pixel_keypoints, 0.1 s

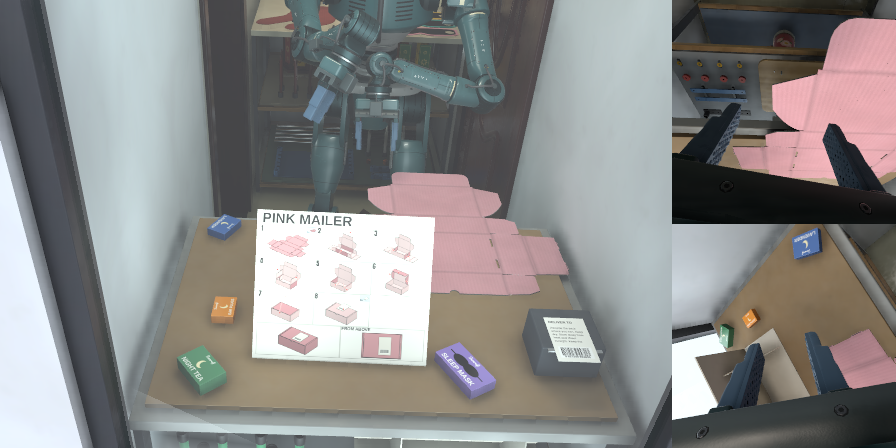R -48 -235 1479, -49 86 16, 30 -1 96, 41. L 105 -205 1797, -3 99 16, 98 6 -17, 80. Base. Camera 1769, 4 -82 -57

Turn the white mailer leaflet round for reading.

R504263500 L541313500558383500520381500 B551481549
